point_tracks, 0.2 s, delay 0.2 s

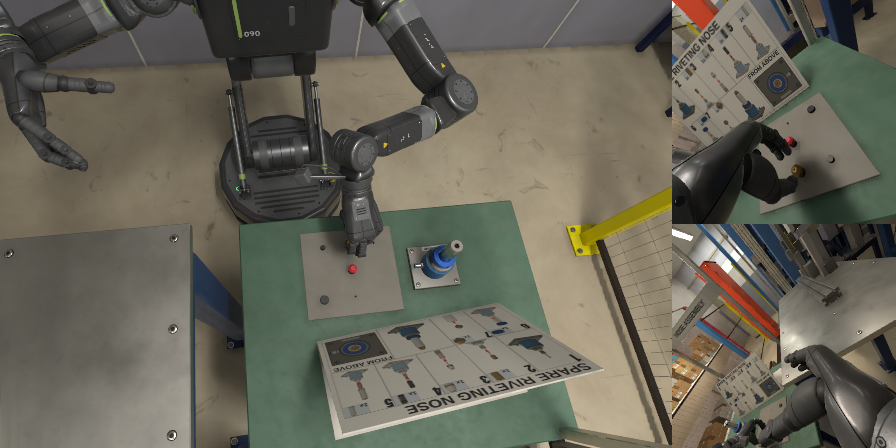R -354 -147 590, 93 29 22, -23 94 -24, 96, tips 15 -12 123, 21 106 124, 4 106 125, -13 107 122, -28 104 102. L 32 32 903, -7 37 93, -26 -90 34, 30, tips 15 -24 124, 24 -69 126, 7 -69 126, -10 -40 66, -21 -39 59. Base. Camera 911, 7 -35 -93
0: (-3.1, 91.4, 0.563)
1: (104.5, 86.5, 0.603)
2: (74.2, 157.7, 0.576)
3: (0.015, -0.012, 0.123)
4: (0.021, 0.106, 0.124)
5: (0.004, 0.106, 0.125)
6: (-0.013, 0.107, 0.122)
7: (-0.028, 0.104, 0.102)
10: (355.6, 216.6, 0.792)
11: (346.3, 227.4, 0.912)
12: (352.5, 247.9, 0.895)
13: (0.015, -0.024, 0.124)
14: (0.024, -0.069, 0.126)
15: (0.007, -0.069, 0.126)
16: (-0.010, -0.040, 0.066)
17: (-0.021, -0.039, 0.059)
base: (0.000, 0.000, 0.000)

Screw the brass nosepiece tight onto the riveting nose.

0: (-3.3, 91.6, 0.563)
1: (104.3, 86.8, 0.603)
2: (74.0, 157.9, 0.576)
10: (355.3, 218.1, 0.800)
11: (346.1, 228.6, 0.920)
12: (352.3, 249.1, 0.903)
14: (0.023, -0.069, 0.126)
